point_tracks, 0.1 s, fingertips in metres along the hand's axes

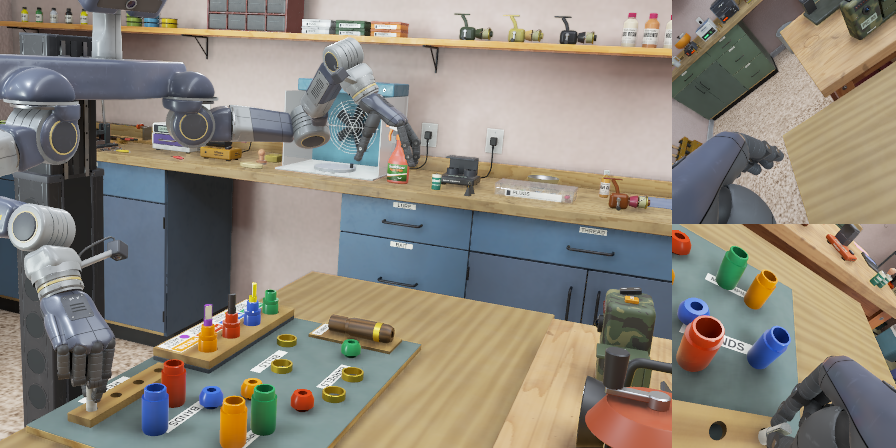R -335 229 1000, -6 97 22, 70 20 -69, 0, tips 15 37 124, 18 53 126, 6 44 70, -10 40 62, -21 40 56. L 105 -140 1557, -6 97 22, -95 -13 30, 96, tips 15 12 123, 21 -106 124, 4 -106 125, -13 -107 122, -28 -104 102. Base. Camera 511, 6 -97 -22
0: (90.1, 307.0, 0.974)
1: (87.8, 387.4, 1.007)
2: (94.7, 392.6, 0.993)
3 thumb: (0.015, 0.037, 0.124)
4 index: (0.018, 0.053, 0.126)
5 middle: (0.006, 0.044, 0.070)
6 ring: (-0.010, 0.040, 0.062)
7 little: (-0.021, 0.040, 0.056)
10: (388.5, 100.8, 1.531)
11: (358.2, 154.8, 1.575)
12: (410.6, 160.2, 1.540)
13 thumb: (0.015, 0.012, 0.123)
14 index: (0.021, -0.106, 0.124)
15 middle: (0.004, -0.106, 0.125)
16 ring: (-0.013, -0.107, 0.122)
17 little: (-0.028, -0.104, 0.102)
base: (0.000, 0.000, 0.000)

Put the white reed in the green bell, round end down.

0: (90.1, 307.1, 0.974)
1: (87.8, 387.4, 1.007)
2: (94.7, 392.6, 0.993)
3 thumb: (0.017, 0.050, 0.119)
4 index: (0.019, 0.040, 0.120)
5 middle: (0.006, 0.044, 0.067)
6 ring: (-0.010, 0.040, 0.059)
7 little: (-0.020, 0.040, 0.054)
10: (388.4, 100.8, 1.531)
11: (358.1, 154.8, 1.575)
12: (410.5, 160.2, 1.540)
